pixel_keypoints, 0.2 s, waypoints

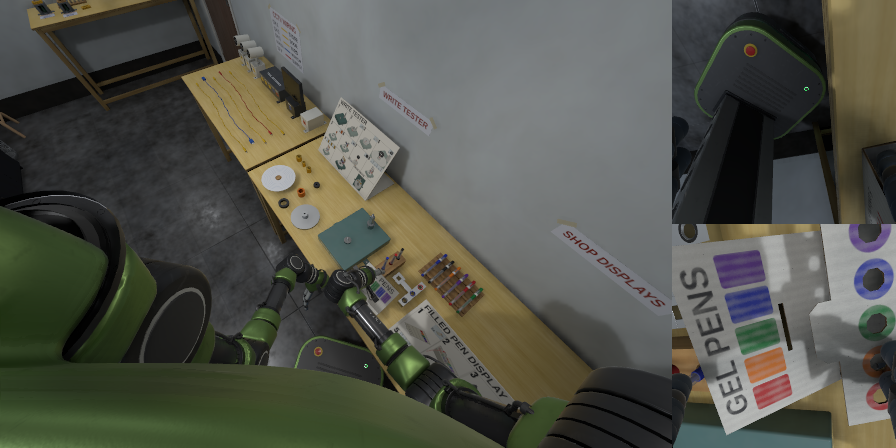R 113 222 939, 20 37 91, -81 58 -5, 126, tips 0 -75 145, 12 75 146, -12 75 147. L -49 295 996, 17 76 63, 95 -29 9, 126, tips 0 75 145, 12 -74 147, -12 -74 147. Base. Camera 1020, 0 -50 -87

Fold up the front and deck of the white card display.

R529585499547577499517609500t500500500i500498501m500497501 L481583498501603501471620494t500478507m500500500 B500500500
